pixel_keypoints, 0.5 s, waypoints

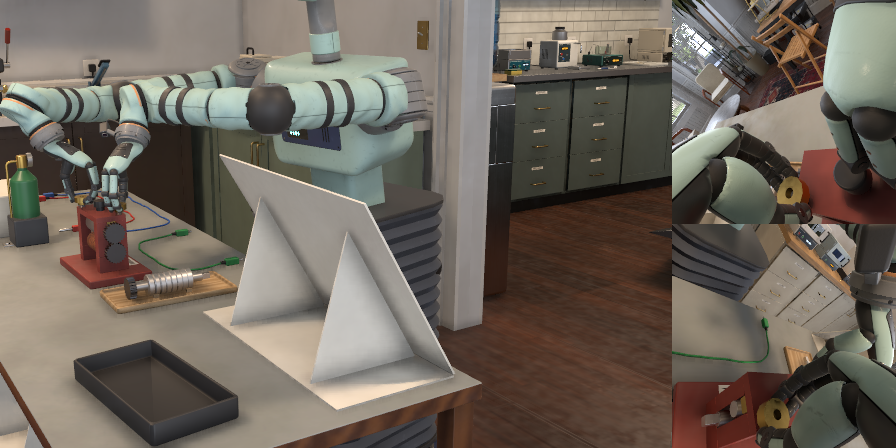R -493 -51 1631, 0 97 25, 97 6 -23, 20, tips 13 23 104, 18 56 105, 3 55 104. L -406 -37 1572, 0 97 25, 18 -25 95, 20, tips 13 -23 104, 18 -56 105, 3 -55 106. Base. Camera 496, 0 -97 -25

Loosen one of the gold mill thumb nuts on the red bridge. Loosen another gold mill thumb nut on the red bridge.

R241366499240456506253461494t500497500i500502500m500503500 L278373500293464499273472501t500503500i500497500m500497500 B501500500
